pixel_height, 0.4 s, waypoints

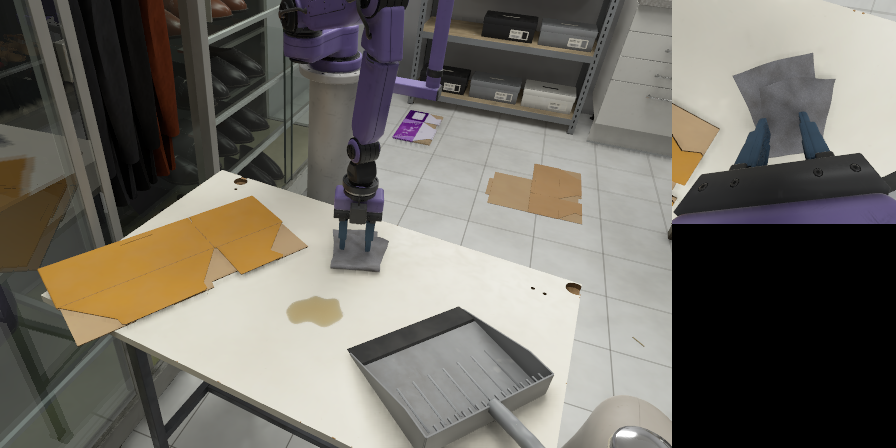R 73 651 853, 0 100 0, 100 0 -7, 42. Camera 677, 3 58 82, 100 -5 0

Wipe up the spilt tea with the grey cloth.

R354242023500501501500
